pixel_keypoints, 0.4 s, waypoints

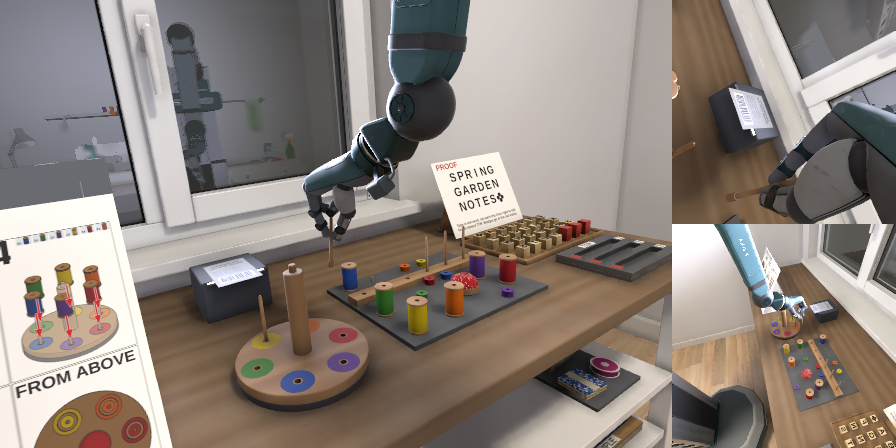R -8 10 602, 2 80 60, -88 -28 40, 0, tips 16 37 124, 16 55 126, 6 43 72. Base. Camera 323, -9 -96 -26

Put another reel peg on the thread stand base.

R438412354450534370433528368t501502499i501499500m500500500 B500500500
